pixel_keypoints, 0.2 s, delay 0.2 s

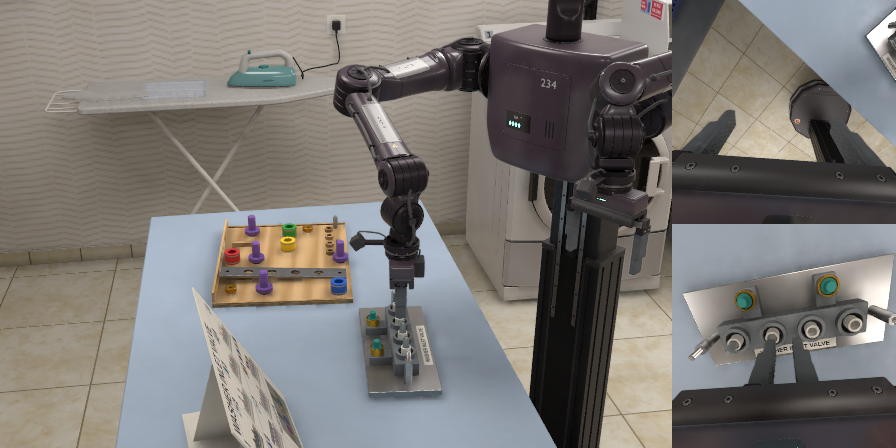R 130 169 1770, 2 91 42, 5 -42 91, 19. L 444 50 1469, 2 91 42, -67 -30 68, 110. Base. Camera 1861, -2 -91 -42

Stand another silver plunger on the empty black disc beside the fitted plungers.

R551510545550595543550580545 L771443500 B500500500
